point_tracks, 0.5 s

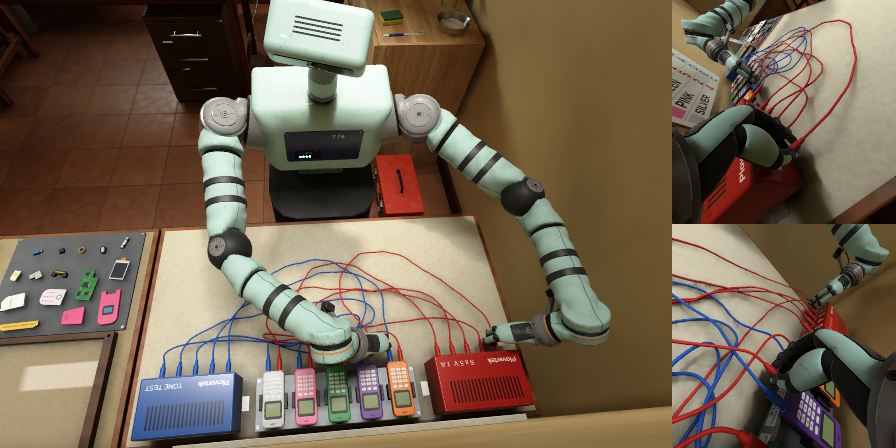R 79 282 812, -4 51 86, 100 -5 8, 5, tips 12 29 104, 20 47 105, 6 47 105. L 368 267 833, -4 51 86, 100 -5 7, 5, tips 13 -30 104, 21 -48 106, 5 -48 105. Base. Camera 892, 4 -51 -86
0: (377.6, 334.9, 0.709)
1: (364.6, 348.1, 0.811)
2: (375.4, 347.2, 0.813)
3: (0.012, 0.029, 0.104)
4: (0.020, 0.047, 0.105)
5: (0.006, 0.047, 0.105)
10: (518.5, 324.5, 0.730)
11: (499.1, 337.9, 0.834)
12: (488.6, 338.8, 0.832)
13: (0.013, -0.030, 0.104)
14: (0.021, -0.048, 0.106)
15: (0.005, -0.048, 0.105)
base: (0.000, 0.000, 0.000)

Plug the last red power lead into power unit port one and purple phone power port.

0: (378.4, 341.1, 0.703)
1: (366.2, 353.4, 0.805)
2: (375.0, 352.8, 0.807)
3: (0.013, 0.045, 0.098)
4: (0.018, 0.040, 0.102)
5: (0.004, 0.037, 0.100)
10: (521.7, 331.1, 0.723)
11: (500.5, 343.7, 0.827)
12: (492.2, 344.5, 0.826)
13: (0.016, -0.046, 0.098)
14: (0.018, -0.038, 0.102)
15: (0.005, -0.042, 0.101)
